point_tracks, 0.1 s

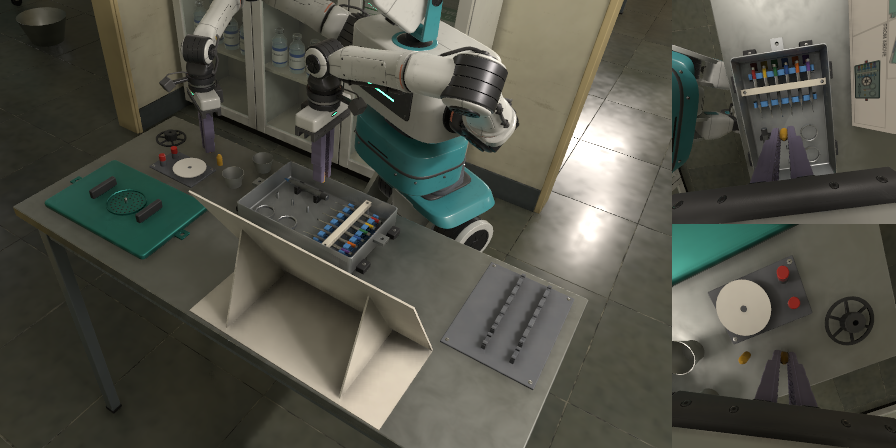R -326 -202 1482, -5 75 66, -45 -61 65, 13. L -30 -108 1229, -4 75 65, -55 53 -65, 13. Base. Camera 1714, 5 -75 -66
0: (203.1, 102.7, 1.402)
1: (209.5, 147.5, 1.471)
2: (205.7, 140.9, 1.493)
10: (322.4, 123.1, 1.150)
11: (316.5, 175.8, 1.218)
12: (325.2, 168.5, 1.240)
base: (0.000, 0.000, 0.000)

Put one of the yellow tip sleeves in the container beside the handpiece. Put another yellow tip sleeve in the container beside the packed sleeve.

0: (203.0, 102.8, 1.403)
1: (208.8, 146.3, 1.476)
2: (206.4, 142.3, 1.489)
10: (310.2, 133.4, 1.188)
11: (306.2, 182.3, 1.260)
12: (311.6, 177.8, 1.274)
